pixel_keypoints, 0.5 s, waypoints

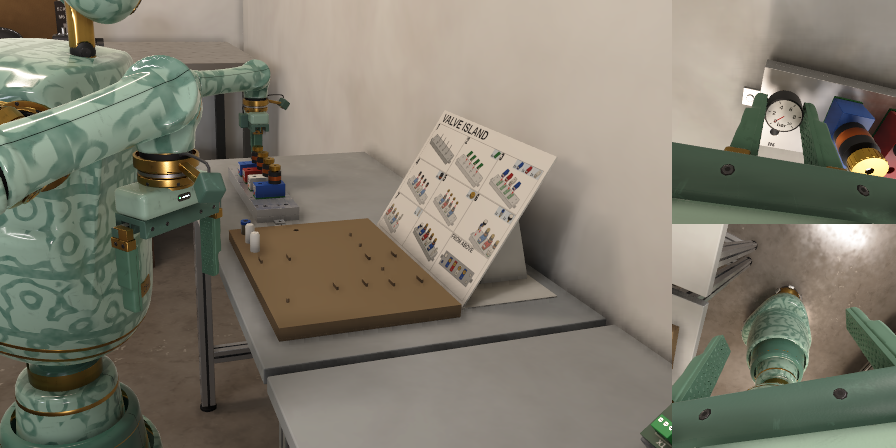R -187 66 798, -3 94 34, -55 27 -79, 110. L -217 -192 1904, -2 94 34, 31 33 -89, 31. Base. Camera 520, 3 -94 -34

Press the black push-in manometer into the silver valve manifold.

R332434500 L420337502421403509419400495 B500500500
